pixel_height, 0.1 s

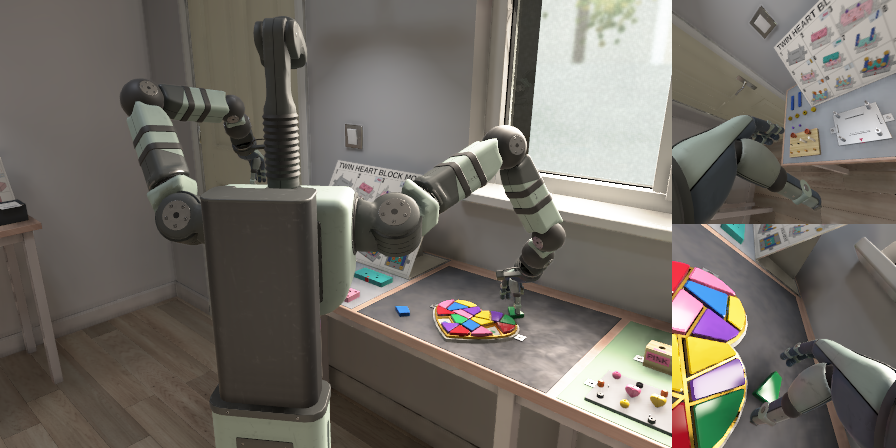R 437 623 1243, 0 100 2, -4 -2 100, 73, tips 12 -4 105, 20 82 106, 5 82 105, -8 34 55. L -232 354 1494, 0 100 0, -16 0 -99, 81, tips 13 10 103, 18 -89 104, 3 -89 105, -11 -90 102. Base. Camera 661, -1 31 95, 100 2 0

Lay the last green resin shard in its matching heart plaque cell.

R514303032498504500501t500499500i500500500m500500500r500500500 L256182307500500500500 B500500500
